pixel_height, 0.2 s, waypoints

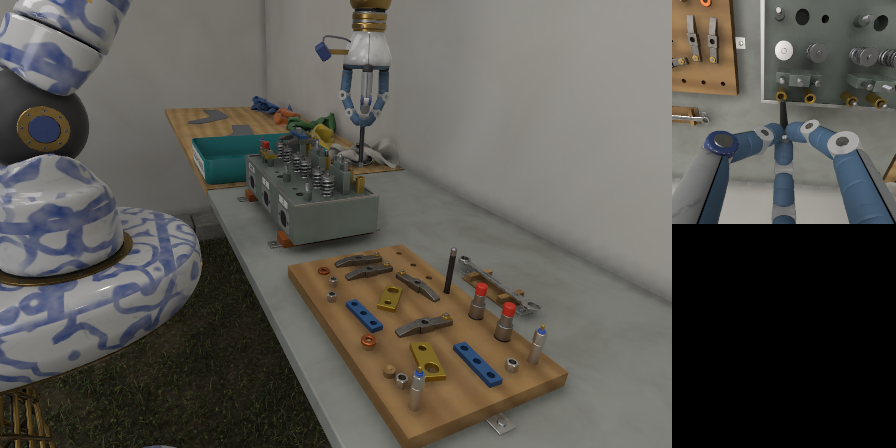R 58 137 794, 1 100 -1, 2 1 100, 4, tips 0 -9 146, 9 5 146, -8 4 146. Base. Camera 354, 2 41 91, 100 -4 0

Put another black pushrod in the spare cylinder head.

R353116214500496500496t500509495i487493492m513493492 B501500500
